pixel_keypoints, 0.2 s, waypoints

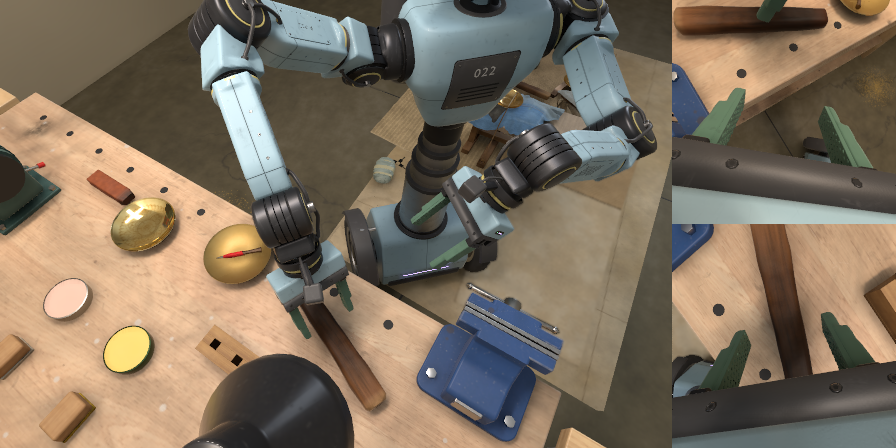R -16 154 651, 27 78 56, -84 48 -27, 73. L 154 27 647, -61 56 57, -25 -81 52, 76. Camera 714, -4 -53 -84

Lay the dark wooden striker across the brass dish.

R471575540512629534472669538 L651459500
